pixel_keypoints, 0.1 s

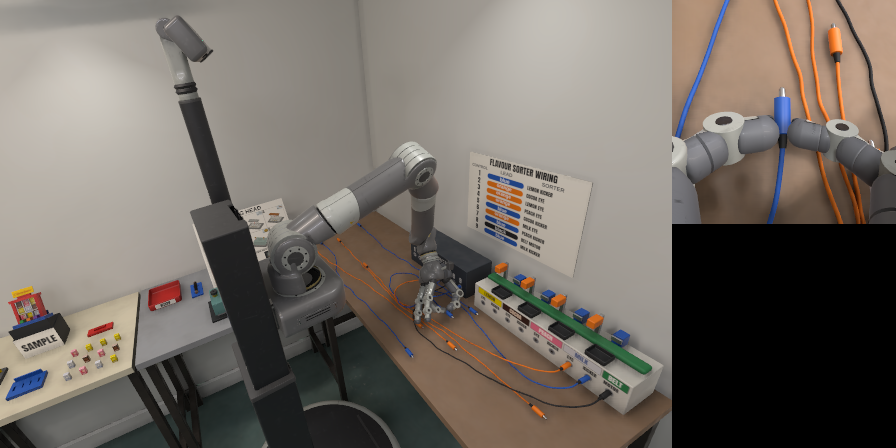R 375 296 1178, 23 93 -30, -93 12 -34, 5, tips 0 -16 158, 30 98 175, 0 13 160, -30 101 174. Base. Camera 882, -14 -88 -45

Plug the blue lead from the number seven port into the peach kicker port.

R601578479617628476614630477t500503498i500499501m500494497r500498500 B500500500
